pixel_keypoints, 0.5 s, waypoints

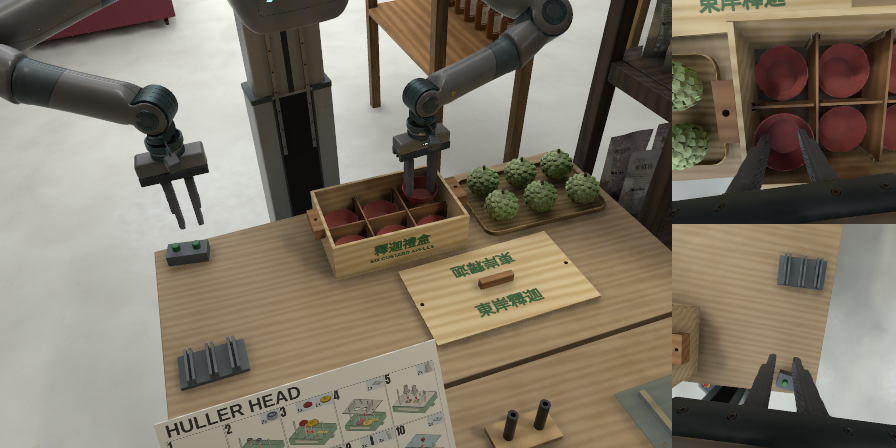R -301 -9 1180, 8 75 66, -96 23 -14, 26. L 212 -87 1433, 8 75 66, -93 29 -22, 46. Base. Camera 1692, -8 -75 -66

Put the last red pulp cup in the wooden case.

R339422500366489500344496499 L583412523570475521595463522 B500501500
